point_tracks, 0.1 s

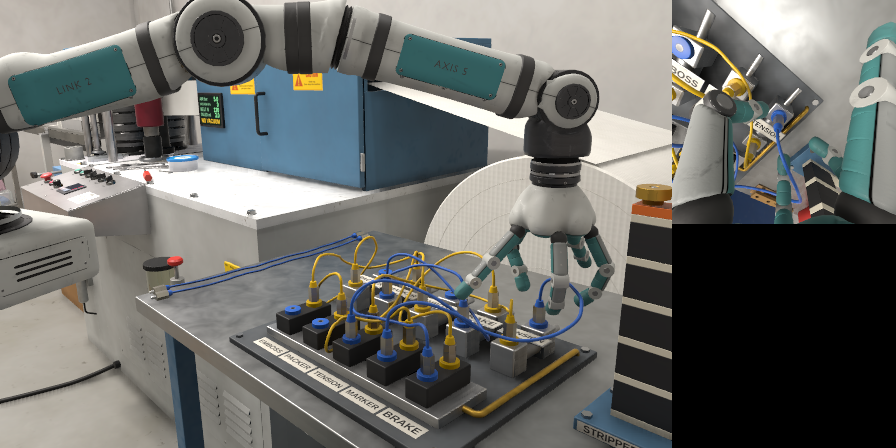R 279 92 755, 3 97 26, 45 22 -87, 66, tips 0 -41 143, 113 -37 129, 24 33 143, -24 33 143, -112 -36 130. Base. Camera 1189, -3 -97 -26
0: (551.8, 204.5, 0.724)
1: (522.1, 282.7, 0.792)
2: (572.2, 303.8, 0.718)
3: (0.000, -0.041, 0.143)
4: (0.113, -0.037, 0.129)
5: (0.024, 0.033, 0.143)
6: (-0.024, 0.033, 0.143)
7: (-0.112, -0.036, 0.130)
base: (0.000, 0.000, 0.000)

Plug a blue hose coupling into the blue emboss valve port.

0: (555.6, 197.3, 0.721)
1: (525.4, 276.4, 0.790)
2: (576.1, 296.9, 0.715)
4: (0.112, -0.037, 0.130)
5: (0.024, 0.033, 0.142)
7: (-0.113, -0.036, 0.130)
